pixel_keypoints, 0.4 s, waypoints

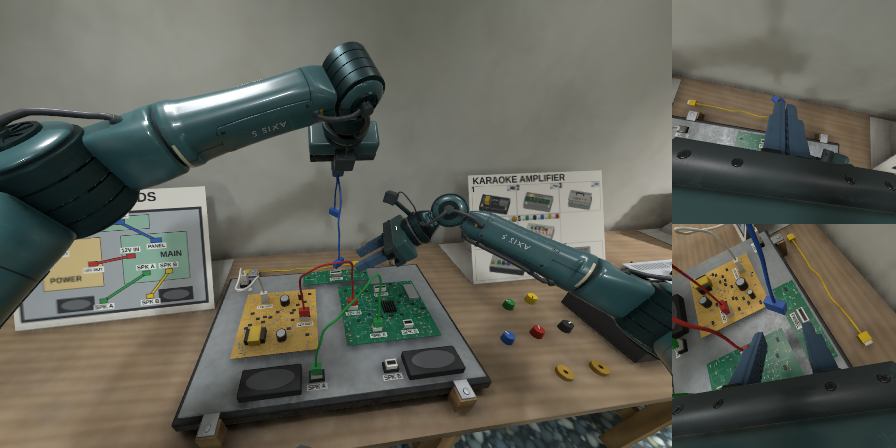R 60 79 515, -76 50 42, 15 -50 86, 42. L 4 -112 465, -7 25 96, 99 -5 9, 1. Base. Camera 463, 0 -86 -51

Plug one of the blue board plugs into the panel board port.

R555496588521559521511536516 L507362500505418499498418500 B500500500
